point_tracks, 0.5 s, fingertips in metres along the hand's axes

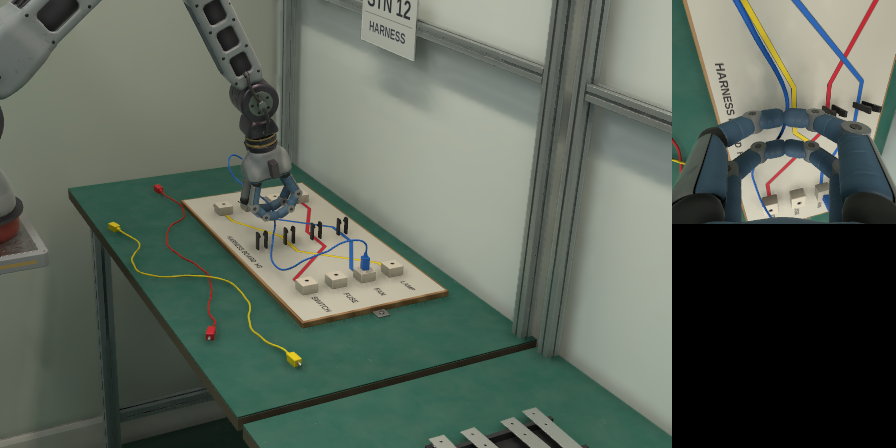R -122 -19 1923, 12 85 51, 89 -32 33, 0, tips 18 -6 132, 18 7 132, -18 6 132, -18 -5 132. Base. Camera 817, 4 -92 -39
0: (263.9, 159.4, 1.862)
1: (268.7, 215.0, 1.919)
2: (277.9, 211.8, 1.926)
3 thumb: (0.018, -0.006, 0.132)
4 index: (0.018, 0.007, 0.132)
5 middle: (-0.018, 0.006, 0.132)
6 ring: (-0.018, -0.005, 0.132)
base: (0.000, 0.000, 0.000)

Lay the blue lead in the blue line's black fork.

0: (317.0, 155.5, 1.912)
1: (318.8, 211.0, 1.965)
2: (327.5, 208.1, 1.972)
3 thumb: (0.018, 0.001, 0.127)
4 index: (0.018, -0.004, 0.125)
5 middle: (-0.018, -0.006, 0.125)
6 ring: (-0.018, 0.007, 0.125)
